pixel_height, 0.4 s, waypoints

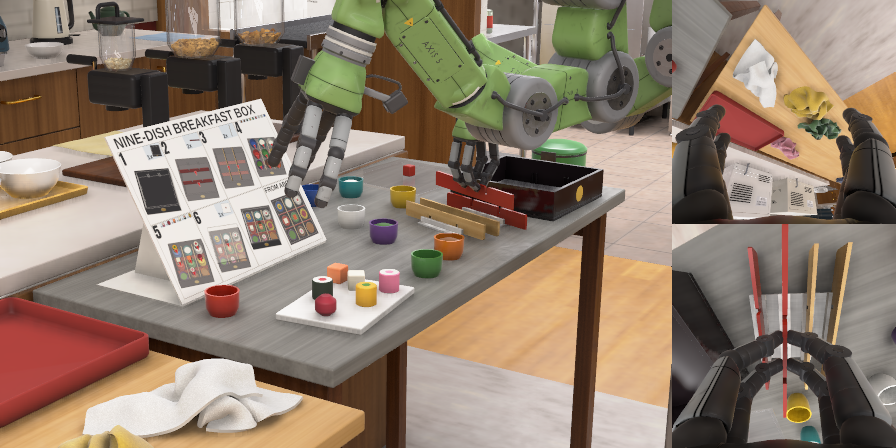R 275 557 2186, -1 100 1, -80 0 -60, 0, tips 18 -6 146, 18 9 146, -18 8 146, -18 -7 146. L -46 320 1291, -37 93 -7, 18 0 -98, 126, tips 18 74 147, 18 -74 147, -18 -74 147, -18 74 147. Base. Camera 642, 0 28 96, 100 0 0

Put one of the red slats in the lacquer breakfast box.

R500158121499543499500t500524485i500465477m500466477r500533478 L297175322 B500500500
